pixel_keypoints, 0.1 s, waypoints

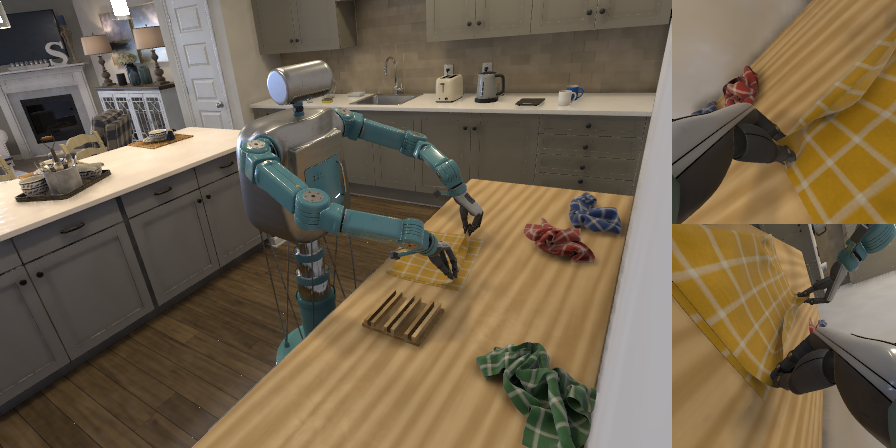R 342 150 1271, 48 86 19, 54 -46 70, 0, tips 14 44 124, 22 48 125, 5 49 125. L 464 24 1508, -1 87 49, -84 -27 48, 0, tips 15 -45 125, 20 -56 127, 3 -48 126. Base. Camera 1616, -11 -90 -43

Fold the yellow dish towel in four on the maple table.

R598528498614581499616576499t504518493i498489495m500494496 L642469496628510500633514501t502479492i499517493m502507496 B500500500
